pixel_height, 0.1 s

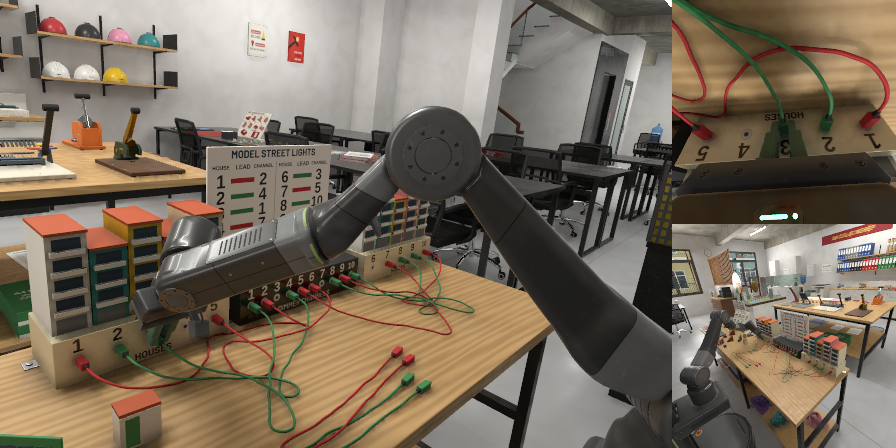R -273 416 716, -37 86 36, -70 0 -72, 12. Base. Camera 466, 2 26 97, 100 -8 0

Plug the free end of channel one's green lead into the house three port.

R159335050500500500515 B500500500
